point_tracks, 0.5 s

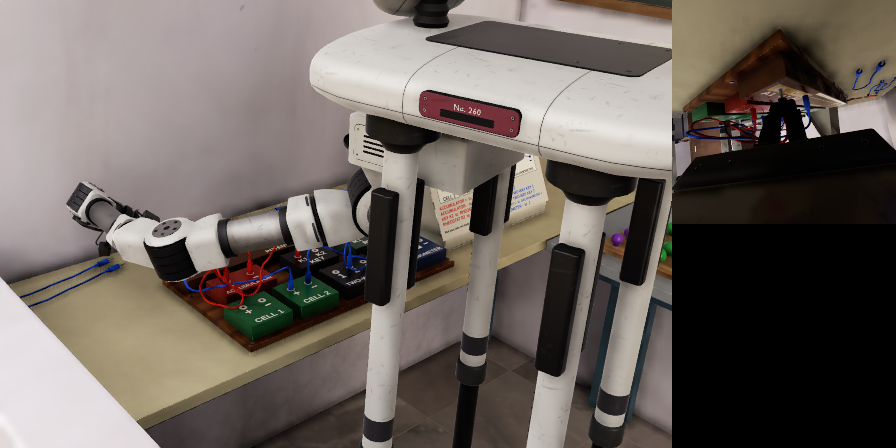R -340 66 1727, 76 50 42, -22 -41 88, 10. Base. Camera 1676, 3 -91 -42
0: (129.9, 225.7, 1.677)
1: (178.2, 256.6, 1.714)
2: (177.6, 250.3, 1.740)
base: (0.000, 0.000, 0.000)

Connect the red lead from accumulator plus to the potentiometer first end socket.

0: (130.5, 232.8, 1.683)
1: (178.4, 262.4, 1.725)
2: (178.1, 258.2, 1.743)
